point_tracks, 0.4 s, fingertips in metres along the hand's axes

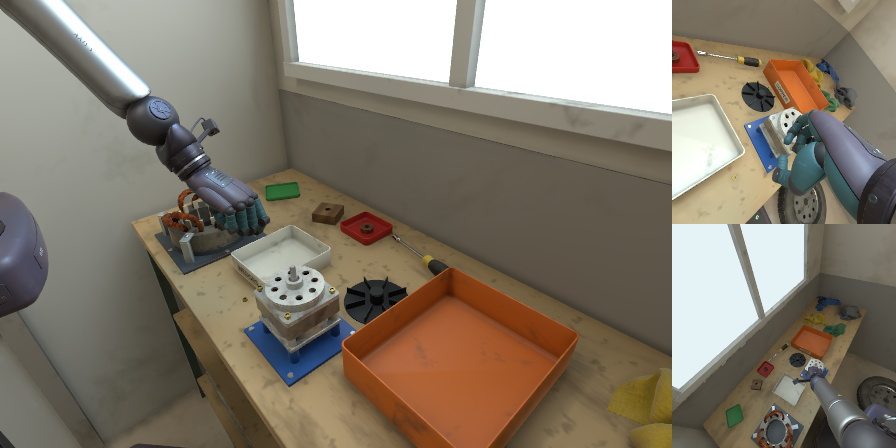R -169 21 686, 4 86 51, 95 13 -30, 8, tips 17 31 106, 18 64 108, 6 44 74, -10 40 66, -21 39 59. Base. Camera 1360, -5 -86 -51
0: (229.8, 173.3, 0.624)
1: (235.5, 233.3, 0.690)
2: (249.0, 235.4, 0.682)
3 thumb: (0.017, 0.031, 0.106)
4 index: (0.018, 0.064, 0.108)
5 middle: (0.006, 0.044, 0.074)
6 ring: (-0.010, 0.040, 0.066)
7 little: (-0.021, 0.039, 0.059)
base: (0.000, 0.000, 0.000)

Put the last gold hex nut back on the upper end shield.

0: (219.2, 200.6, 0.675)
1: (227.6, 252.7, 0.745)
2: (236.5, 257.7, 0.728)
4 index: (0.018, 0.064, 0.107)
6 ring: (-0.010, 0.040, 0.065)
